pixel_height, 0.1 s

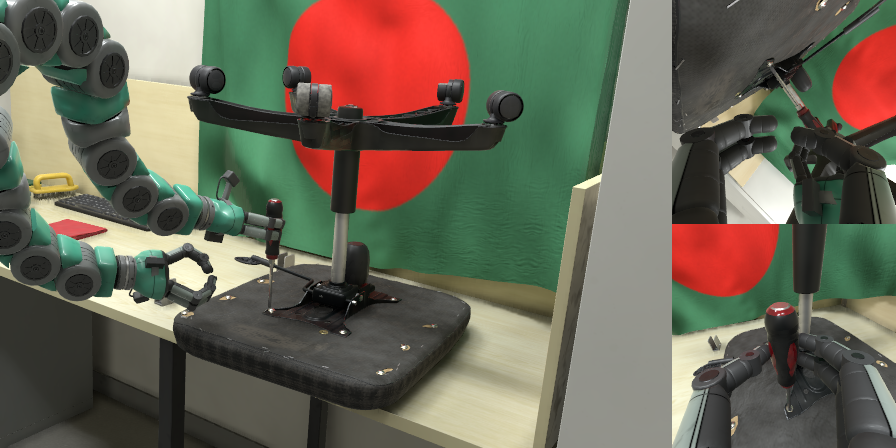R -100 347 1322, 71 26 65, 67 1 -74, 25, tips 0 -21 144, 12 21 146, -12 21 145. L -193 435 1262, 89 13 44, -27 -63 73, 12, tips 0 15 129, 12 -14 130, -12 -14 130. Camera 591, 2 25 97, 100 -7 0

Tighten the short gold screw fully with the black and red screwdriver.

R271223247500475500485t500527488i500476490m500479491 L213275157500500500501t500500500i500500500m500500500
